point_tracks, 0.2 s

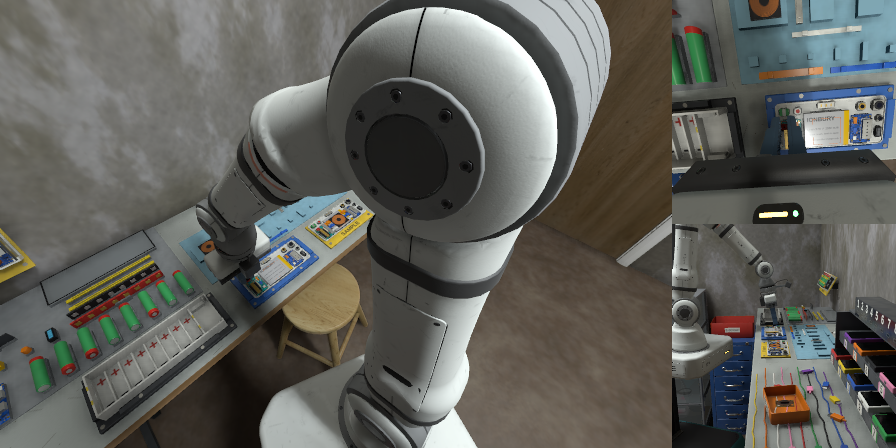R -195 111 611, -14 57 81, 70 -52 49, 8. Camera 557, 0 -68 -73
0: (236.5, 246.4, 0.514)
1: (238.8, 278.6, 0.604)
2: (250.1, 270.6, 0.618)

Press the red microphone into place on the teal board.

0: (236.8, 247.5, 0.516)
1: (239.7, 279.0, 0.607)
2: (249.9, 271.8, 0.619)
